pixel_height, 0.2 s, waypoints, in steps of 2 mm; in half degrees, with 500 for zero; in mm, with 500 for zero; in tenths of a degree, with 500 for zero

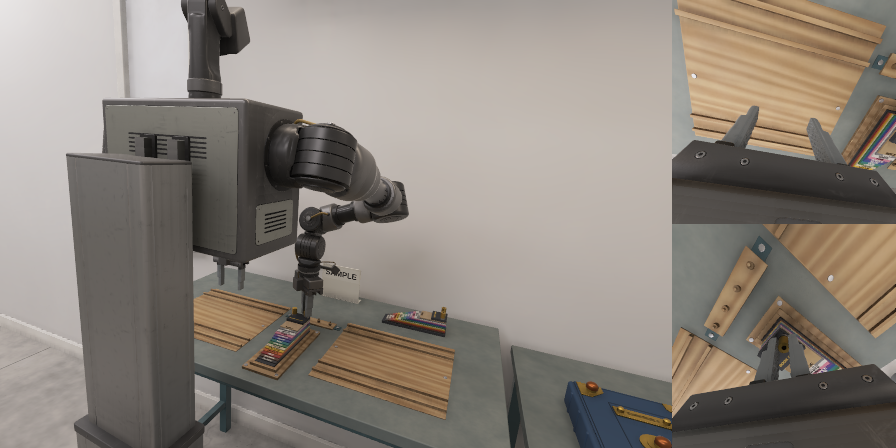R -57 497 1022, 0 100 0, 50 0 -87, 14. L -321 464 1121, 0 100 0, 93 0 -37, 68. Base. Camera 1437, 1 21 98, 100 -7 0

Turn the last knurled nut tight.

R306310470500561500493 L230283486 B500500500
